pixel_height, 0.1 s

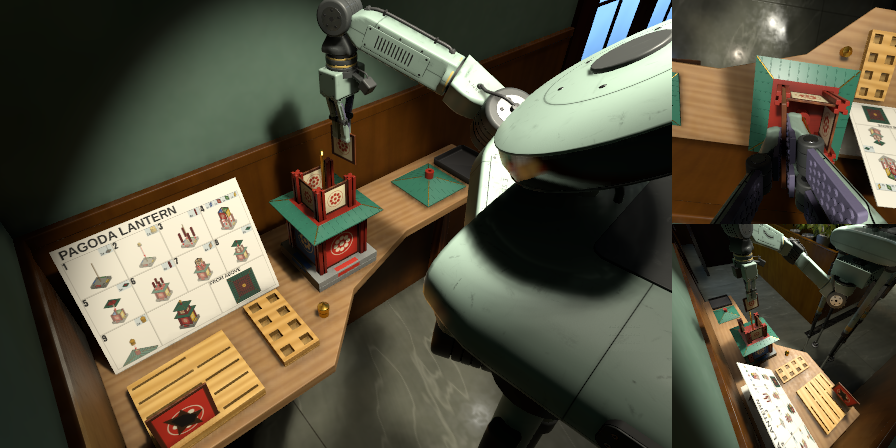R -1 501 888, 0 100 -2, -72 -1 -70, 3. Base. Camera 889, -2 66 75, 100 4 0

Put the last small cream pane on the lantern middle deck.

R338132372502512500497 B500500500
